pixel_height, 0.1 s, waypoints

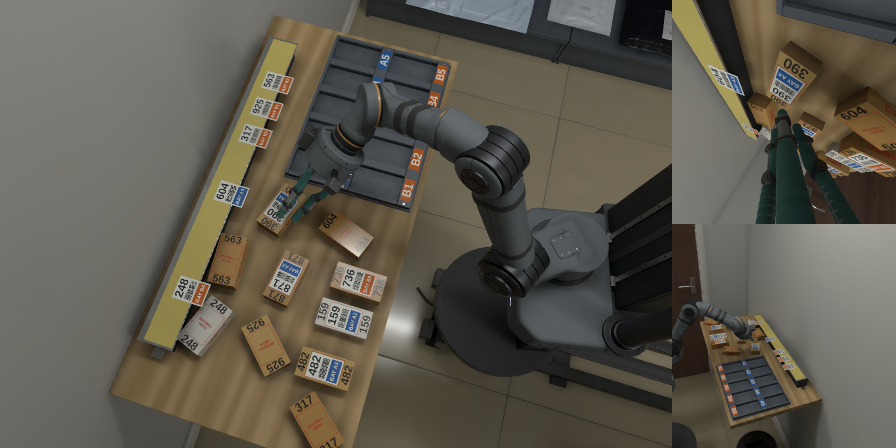R -97 996 393, -57 72 -39, 59 69 41, 26. Camera 1028, 0 94 34, 100 0 0

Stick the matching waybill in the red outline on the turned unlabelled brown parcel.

R278205032499535503500
